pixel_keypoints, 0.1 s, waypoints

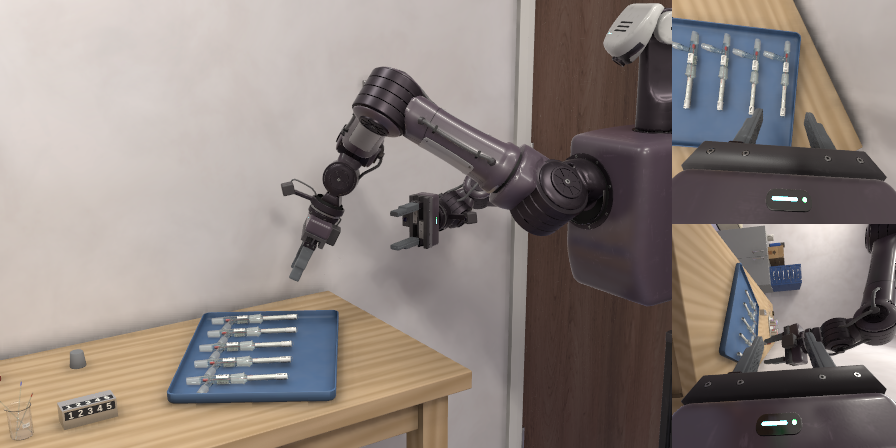R 126 12 1735, -65 21 -73, -3 -97 -25, 60. L -79 90 1699, -43 87 23, 0 -25 97, 60. Camera 633, -3 -97 -25

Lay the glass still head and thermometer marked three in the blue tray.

done
